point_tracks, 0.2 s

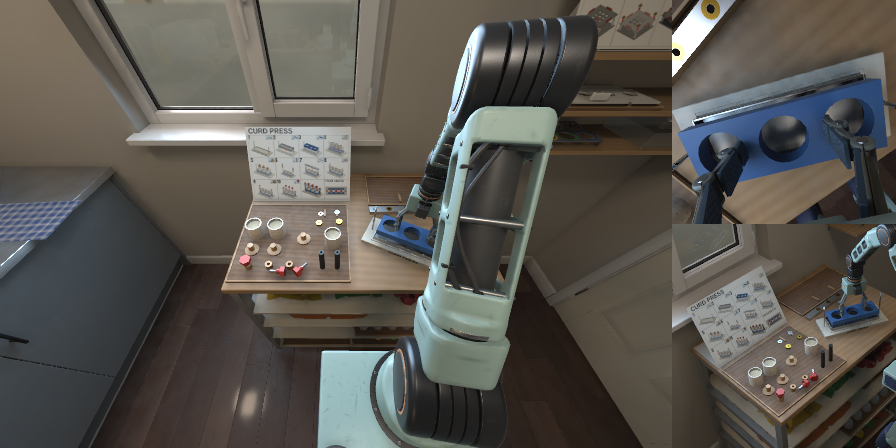R 265 32 774, 0 65 76, 89 34 -29, 92. Base. Camera 1561, 0 -65 -76
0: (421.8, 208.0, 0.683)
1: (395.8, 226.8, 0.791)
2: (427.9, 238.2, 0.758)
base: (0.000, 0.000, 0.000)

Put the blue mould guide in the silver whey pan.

0: (421.4, 208.0, 0.684)
1: (396.6, 227.2, 0.790)
2: (426.4, 237.8, 0.760)
